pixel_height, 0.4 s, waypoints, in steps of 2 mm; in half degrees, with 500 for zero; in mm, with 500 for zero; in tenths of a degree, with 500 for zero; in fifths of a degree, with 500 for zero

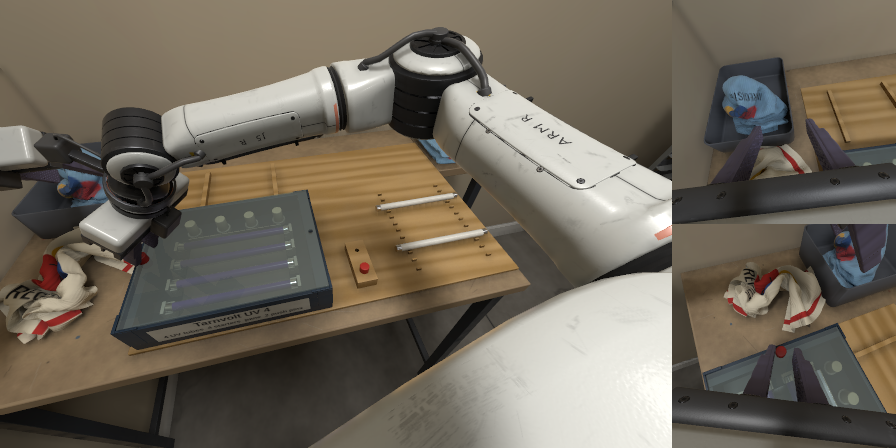R -331 362 280, -53 84 16, 28 -1 96, 28. L -470 290 399, -16 71 69, 97 0 22, 70. Base. Head -28 47. Camera 1273, 0 73 68, 100 0 0

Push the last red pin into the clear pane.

R215240464500487502506 L075172492 E500500
